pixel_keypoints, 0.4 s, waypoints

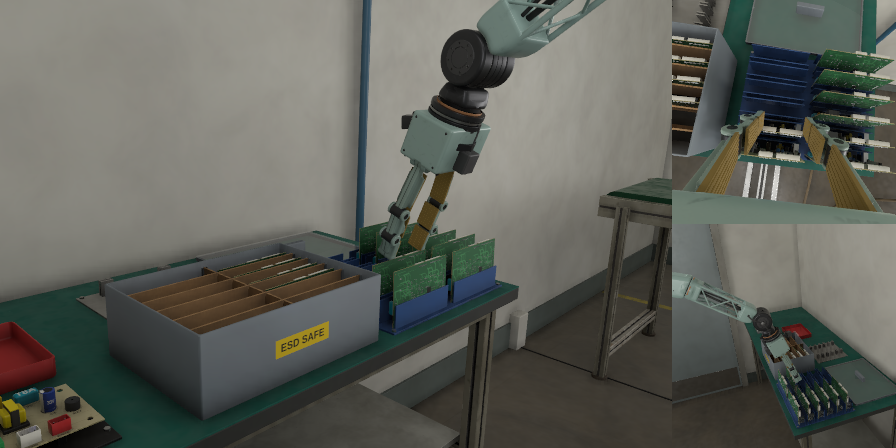R 125 30 1076, -27 84 47, 70 -16 70, 74. Base. Camera 1160, 2 -97 -24

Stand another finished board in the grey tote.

R591361472551459475581450472 B500500500
